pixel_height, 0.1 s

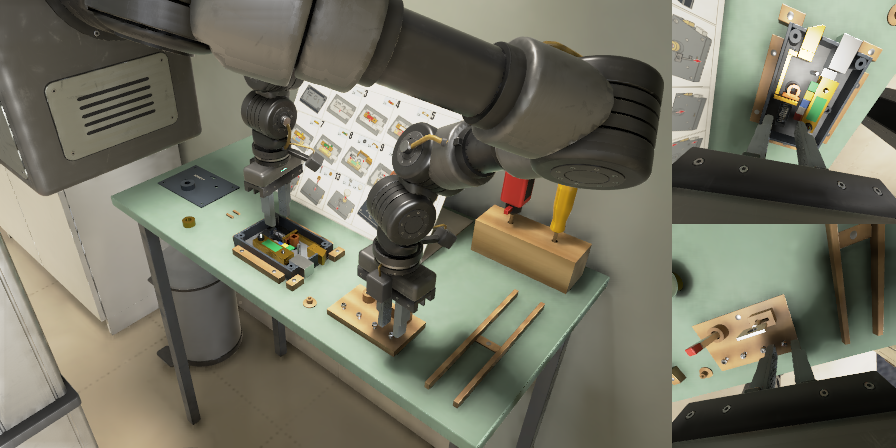R 83 614 614, 0 100 0, 68 0 -74, 20. L -116 599 891, 0 100 0, -59 0 -81, 31. Base. Camera 659, 0 57 82, 100 0 0

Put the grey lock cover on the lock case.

R391322045 L255201062500510500508 B500500500
